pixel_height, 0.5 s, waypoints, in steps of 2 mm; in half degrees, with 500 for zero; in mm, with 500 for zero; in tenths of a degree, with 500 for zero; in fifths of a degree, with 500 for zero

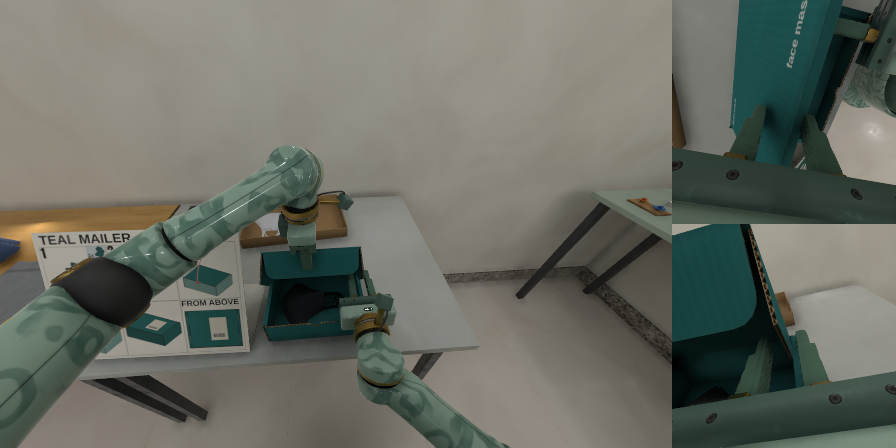R 56 453 338, -9 9 99, 100 -1 9, 26. L -63 375 335, 0 100 4, 7 4 -100, 38. Base. Head -12 40. Camera 1337, 0 64 77, 100 0 0

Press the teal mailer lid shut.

R370296448496498498500 L307258479503501500499 B500500500
